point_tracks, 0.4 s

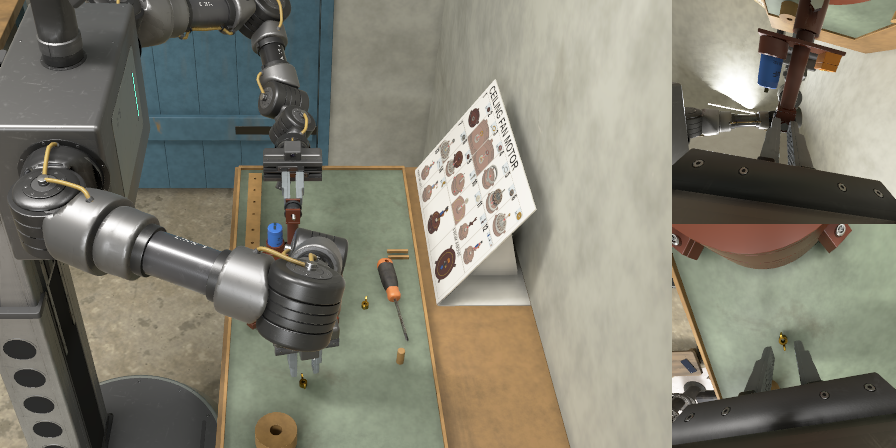R -56 255 1520, -4 73 69, 97 -13 19, 29. L -78 -47 1551, 5 68 -73, 100 -1 6, 11. Base. Camera 1294, 4 -73 -69
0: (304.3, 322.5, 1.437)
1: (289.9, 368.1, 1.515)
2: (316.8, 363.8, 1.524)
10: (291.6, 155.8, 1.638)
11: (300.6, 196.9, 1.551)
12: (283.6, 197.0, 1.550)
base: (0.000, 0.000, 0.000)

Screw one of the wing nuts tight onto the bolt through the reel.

0: (304.2, 322.2, 1.438)
1: (289.9, 367.8, 1.515)
2: (316.8, 363.5, 1.524)
10: (291.3, 156.6, 1.636)
11: (297.4, 197.9, 1.549)
12: (286.3, 197.9, 1.548)
